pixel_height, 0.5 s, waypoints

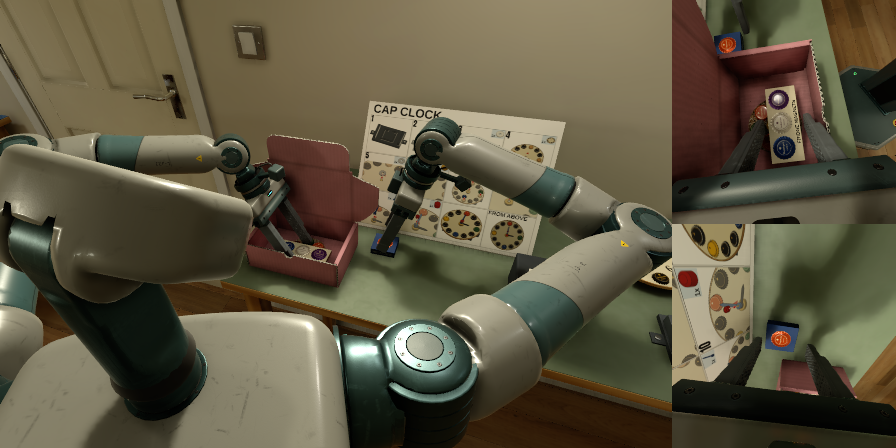R 94 593 653, -30 95 10, -33 0 -95, 73. L -108 612 632, 44 88 -16, -33 0 -94, 64. Base. Camera 644, -3 65 76, 100 4 0

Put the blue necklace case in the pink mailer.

R386235044500499500500 L298244044500500500500
